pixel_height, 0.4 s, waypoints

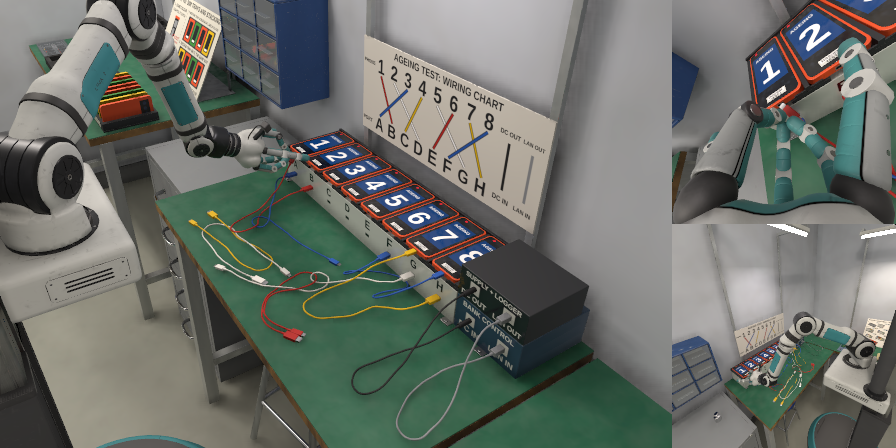R -143 759 1434, 77 42 48, -36 91 -23, 4, tips 0 -9 143, 89 -29 145, 7 8 144, -6 8 144, -89 -29 145. Base. Camera 861, -1 57 82, 100 1 0

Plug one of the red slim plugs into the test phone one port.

R283152108500500500498t500501504i523492484m499500502r501500502l476492484 B500500500
